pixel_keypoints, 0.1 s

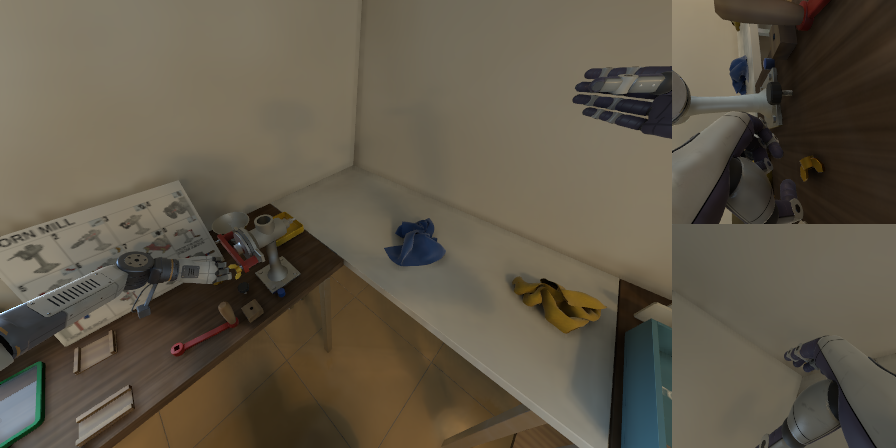R 356 -194 305, -79 -38 48, 62 -47 63, 96, tips 15 -12 123, 21 106 124, 4 106 125, -13 107 122, -28 104 102. L -373 158 727, 10 12 99, -99 -7 11, 15, tips 17 -26 107, 17 -68 108, 6 -43 74, -10 -40 66, -21 -39 60. Head -2 40. Camera 620, 0 -77 -64

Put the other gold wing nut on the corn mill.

R883298500764292501754282500 L358574500377571499392571499t498510500i499489500m500500500r500500499l500500500
